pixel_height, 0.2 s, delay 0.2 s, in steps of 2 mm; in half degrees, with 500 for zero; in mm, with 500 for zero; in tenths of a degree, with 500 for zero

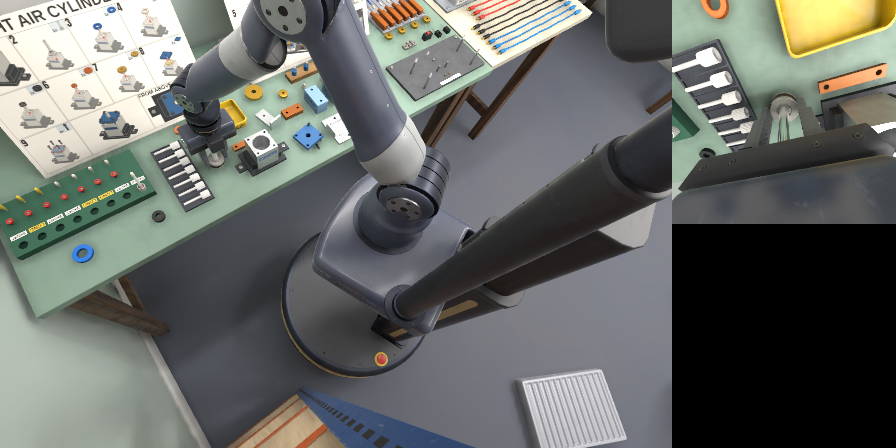R -190 780 494, -1 100 -1, 81 1 59, 38. Base. Camera 1608, 12 91 39, 99 -13 0

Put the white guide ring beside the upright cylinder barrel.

R214154417500500500462 B500500500
